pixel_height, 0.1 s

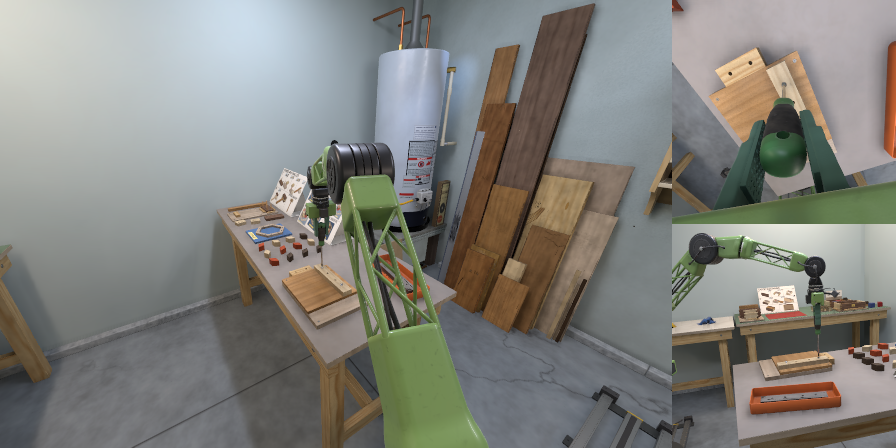R -60 462 998, 0 100 0, 93 0 38, 33. Base. Camera 670, 0 38 92, 100 0 0

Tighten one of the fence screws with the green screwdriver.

R320234209500461500490 B500500500
